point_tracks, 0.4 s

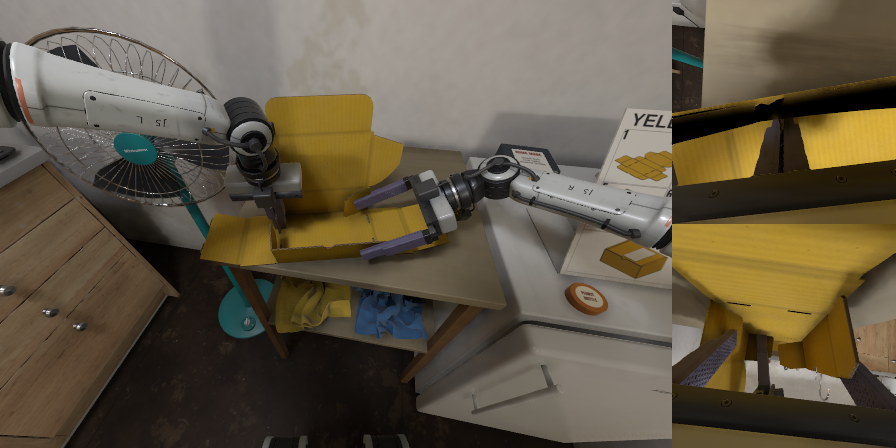R 58 6 523, -88 34 32, 4 74 -67, 128. L -129 -4 571, -1 51 86, 100 -6 5, 2. Base. Head -1 48. Camera 1285, 0 -68 -74
0: (419.3, 204.9, 0.485)
1: (359.0, 201.6, 0.573)
2: (367.2, 254.6, 0.474)
10: (267.5, 188.4, 0.467)
11: (283.8, 220.9, 0.571)
12: (274.2, 221.4, 0.570)
base: (0.000, 0.000, 0.000)
head: (-0.012, 0.831)

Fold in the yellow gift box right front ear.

0: (423.4, 202.2, 0.485)
1: (363.5, 202.3, 0.573)
2: (372.0, 250.8, 0.480)
10: (268.1, 195.1, 0.478)
11: (283.7, 226.8, 0.581)
12: (275.1, 227.2, 0.580)
